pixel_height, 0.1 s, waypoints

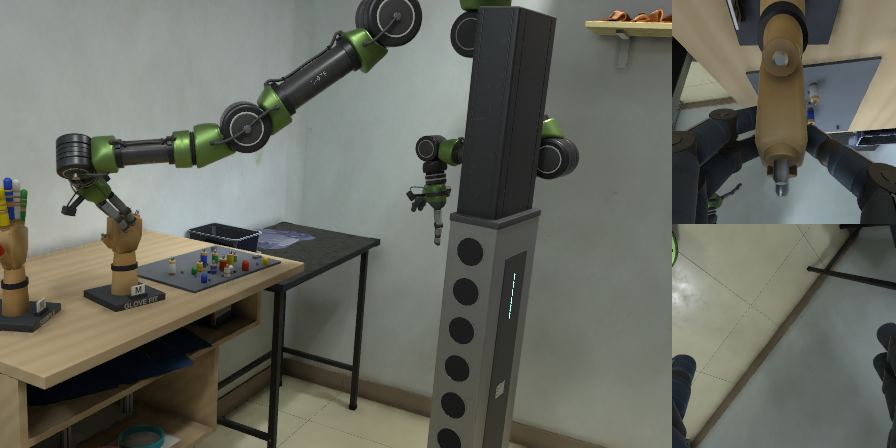R 298 419 1942, -4 87 49, -34 -48 81, 126, tips 0 -75 146, 12 74 147, -12 74 147. L -467 366 1503, 42 76 49, -71 -6 70, 21, tips 0 18 145, 12 -21 146, -12 -19 146. Base. Camera 552, 1 22 98, 100 -7 0

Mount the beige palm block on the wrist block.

R426222134500500501500i500500500m500500500 L121221187501500500481t500493498i500507498m500508497 B501500500
